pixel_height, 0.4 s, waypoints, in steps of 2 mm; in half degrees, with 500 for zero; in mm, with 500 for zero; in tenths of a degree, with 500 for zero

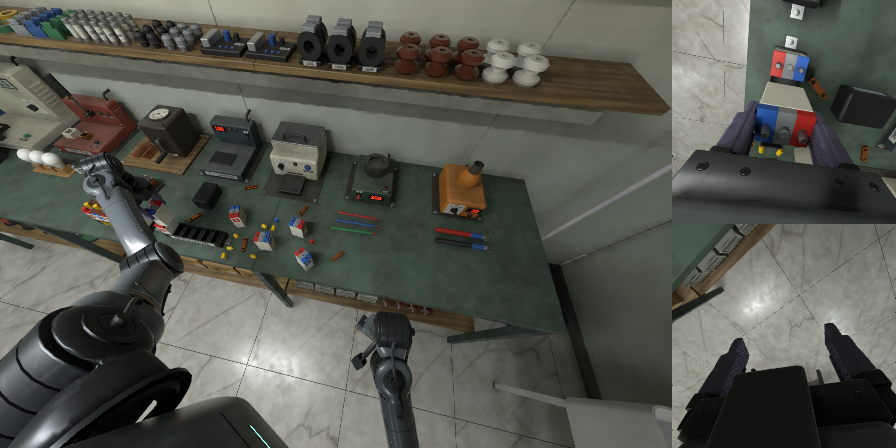R 116 727 46, 0 100 0, 80 0 -60, 94. L -656 672 457, 0 100 0, 19 0 98, 60. Base. Camera 1743, 0 86 51, 100 0 0

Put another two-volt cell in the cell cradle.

R375336508 L163215510501501500490 B500500500
